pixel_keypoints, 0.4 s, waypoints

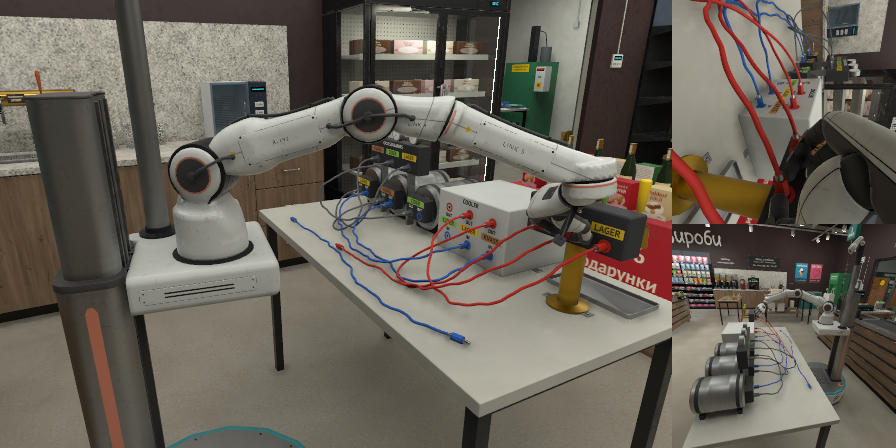R 551 28 1073, 66 51 55, -48 -28 83, 10, tips 27 45 154, 26 87 156, 9 64 89, -14 61 79, -32 60 72. Base. Camera 1362, -1 -95 -32

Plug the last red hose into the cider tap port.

R696486491724526491717521486t498506501i500496501m499497517r500496514l502496513 B500500500
